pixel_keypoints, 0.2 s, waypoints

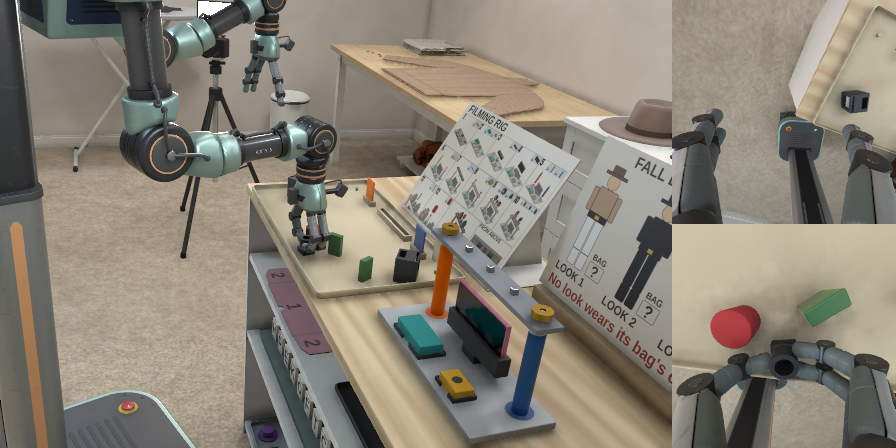R -61 46 1411, -7 91 41, 50 39 -77, 20, tips 0 -21 130, 12 16 131, -12 16 131. L -180 -331 1738, -7 91 41, 61 37 -71, 126, tips 0 75 145, 12 -74 147, -12 -74 147. Base. Camera 643, 8 -91 -41

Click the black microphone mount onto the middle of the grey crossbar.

R473450499467528495472535504t500512493i500491495m500491495 L430232500444314500413294500 B500500500
